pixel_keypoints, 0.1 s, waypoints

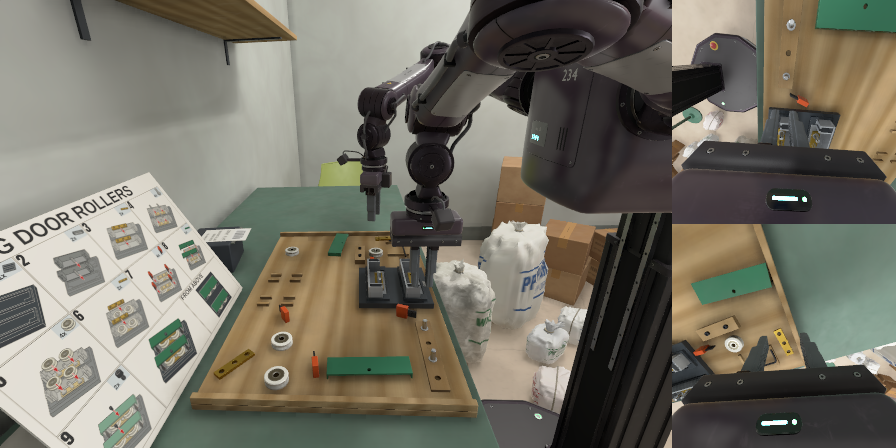R 103 -29 942, 4 93 36, 32 -35 88, 45. L 152 97 609, 4 93 36, -100 1 7, 13. Base. Camera 1221, -4 -93 -36

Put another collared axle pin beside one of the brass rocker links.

R537418500 L591495450576594454599594452 B500500500
